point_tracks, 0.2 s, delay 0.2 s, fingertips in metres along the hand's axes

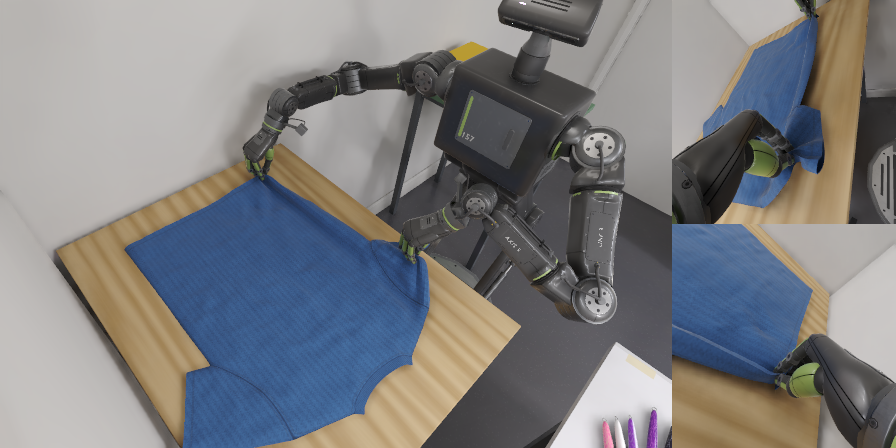R -220 -150 1250, -4 66 75, -73 49 -47, 0, tips 15 42 124, 23 54 127, 2 49 124, -12 47 122, -27 49 109. L 192 65 1034, -4 68 73, 100 8 -1, 0, tips 15 -36 125, 21 -51 126, 6 -50 126, -12 -48 122, -28 -49 109. Base. Camera 875, 6 -67 -74
0: (258.0, 140.8, 1.160)
1: (264.6, 171.7, 1.254)
2: (259.2, 174.6, 1.245)
3 thumb: (0.015, 0.042, 0.124)
4 index: (0.023, 0.054, 0.127)
5 middle: (0.002, 0.049, 0.124)
6 ring: (-0.012, 0.047, 0.122)
7 little: (-0.027, 0.049, 0.109)
10: (421.4, 215.8, 0.946)
11: (416.0, 249.4, 1.034)
12: (408.0, 248.7, 1.034)
13 thumb: (0.015, -0.036, 0.125)
14 index: (0.021, -0.051, 0.126)
15 middle: (0.006, -0.050, 0.126)
16 ring: (-0.012, -0.048, 0.122)
17 little: (-0.028, -0.049, 0.109)
base: (0.000, 0.000, 0.000)

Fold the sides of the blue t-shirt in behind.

0: (252.0, 140.8, 1.145)
1: (261.1, 170.8, 1.243)
2: (255.7, 174.0, 1.234)
3 thumb: (0.021, 0.083, 0.100)
4 index: (0.018, 0.027, 0.113)
5 middle: (0.004, 0.040, 0.119)
10: (409.8, 213.9, 0.908)
11: (407.9, 248.6, 0.996)
12: (399.5, 248.6, 0.996)
13 thumb: (0.021, -0.079, 0.100)
14 index: (0.018, -0.025, 0.112)
15 middle: (0.005, -0.037, 0.118)
